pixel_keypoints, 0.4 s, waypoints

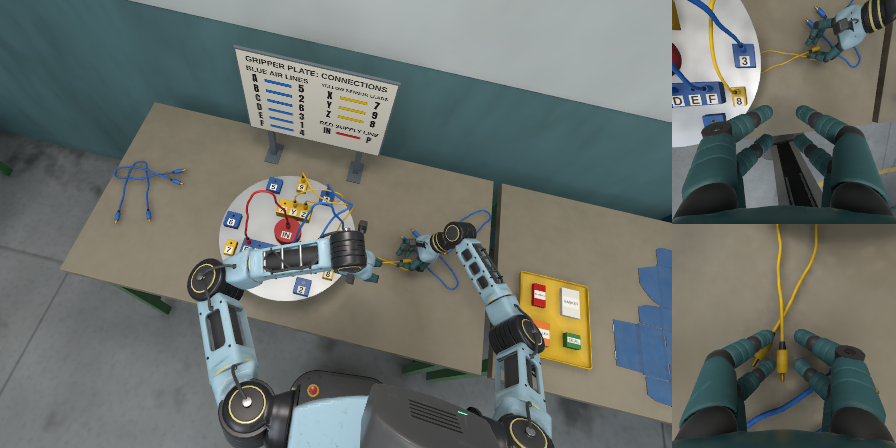R 221 112 1216, -55 39 74, -10 -91 40, 20, tips 18 -18 131, 19 18 131, -19 18 130, -19 -18 130. L 58 109 929, 16 26 95, 95 21 -21, 23, tips 19 20 131, 19 -19 131, -19 -20 131, -19 20 131. Base. Camera 1939, 7 -41 -91

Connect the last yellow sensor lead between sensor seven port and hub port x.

R595532504569557505567545502t500505500i500495500m500495501r500502501 L517552502533567501513560502t500500500i500499500m500500500r500500500 B500500500
